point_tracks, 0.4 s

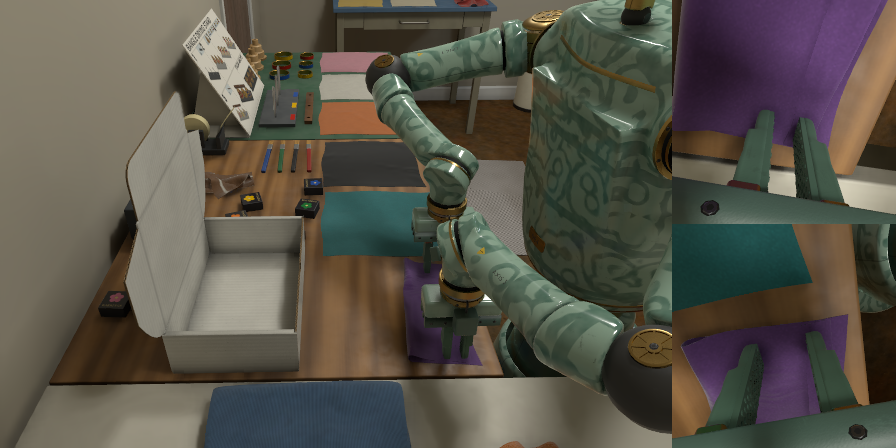R 197 80 998, 1 82 57, 100 -1 -1, 33. L 190 199 825, 5 82 57, 100 -4 -3, 16. Base. Camera 648, 0 -82 -57
0: (444.3, 212.4, 0.930)
1: (423.8, 264.5, 0.998)
2: (451.5, 264.2, 0.998)
10: (461.0, 291.8, 0.757)
11: (465.9, 347.9, 0.824)
12: (442.9, 348.6, 0.825)
base: (0.000, 0.000, 0.000)

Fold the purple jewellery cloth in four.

0: (444.3, 213.0, 0.930)
1: (421.8, 265.1, 0.999)
2: (454.1, 264.6, 0.999)
10: (464.2, 292.6, 0.757)
11: (470.6, 348.6, 0.825)
12: (442.6, 349.3, 0.826)
